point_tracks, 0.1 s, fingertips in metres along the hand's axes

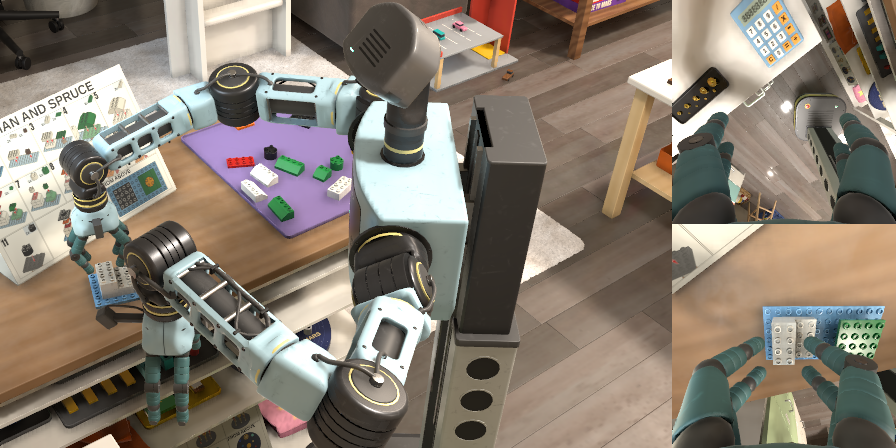R -445 65 1718, -1 77 64, 93 -22 29, 40, tips 19 -28 131, 19 28 131, -19 28 131, -19 -28 131. L -220 209 1231, -3 77 63, 0 -63 78, 112, tips 19 66 131, 19 -66 131, -19 -66 131, -19 66 131. Base. Camera 1231, 3 -78 -63
0: (91.9, 208.0, 1.641)
1: (86.1, 260.7, 1.709)
2: (117.5, 253.4, 1.726)
3 thumb: (0.019, -0.028, 0.131)
4 index: (0.019, 0.028, 0.131)
5 middle: (-0.019, 0.028, 0.131)
6 ring: (-0.019, -0.028, 0.131)
10: (166.9, 313.3, 1.155)
11: (181.0, 340.5, 1.282)
12: (167.2, 414.1, 1.180)
13 thumb: (0.019, 0.066, 0.131)
14 index: (0.019, -0.066, 0.131)
15 middle: (-0.019, -0.066, 0.131)
16 ring: (-0.019, 0.066, 0.131)
base: (0.000, 0.000, 0.000)

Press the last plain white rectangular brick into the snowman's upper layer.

0: (90.9, 203.6, 1.634)
1: (85.3, 256.8, 1.702)
2: (116.9, 249.4, 1.719)
4 index: (0.019, 0.029, 0.131)
5 middle: (-0.019, 0.029, 0.131)
10: (166.9, 313.4, 1.155)
11: (180.9, 340.6, 1.282)
12: (167.0, 414.2, 1.180)
